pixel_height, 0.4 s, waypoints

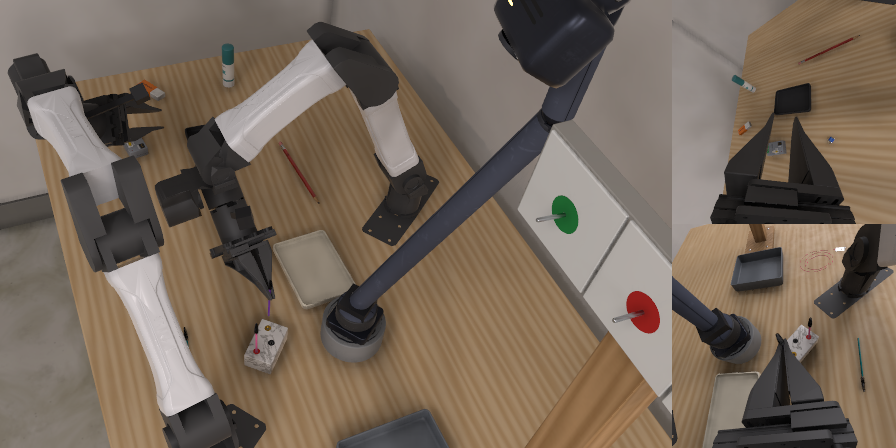R -16 885 611, 41 59 -69, -86 1 -51, 2. L -221 823 900, 56 55 62, 19 64 -74, 26. Camera 999, 7 76 64, 100 -9 0

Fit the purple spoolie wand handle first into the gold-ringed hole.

R269293110500500500498 L155118175500500500499
